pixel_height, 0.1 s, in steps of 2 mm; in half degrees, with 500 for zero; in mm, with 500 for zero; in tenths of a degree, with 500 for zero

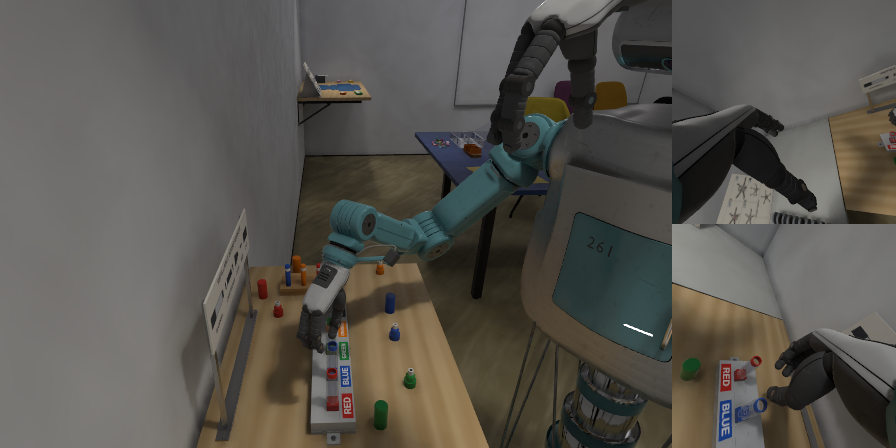R -24 515 603, 0 100 -4, -63 -4 -77, 27, tips 15 26 124, 24 68 125, 6 67 126. L 189 82 382, 0 100 0, 85 0 53, 96, tips 15 12 123, 21 -106 124, 4 -106 125. Base. Camera 1465, 0 43 90, 100 1 0

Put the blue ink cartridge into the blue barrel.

R316317477501500499499t500500500i500500500m500500500 L545123691 B500500500
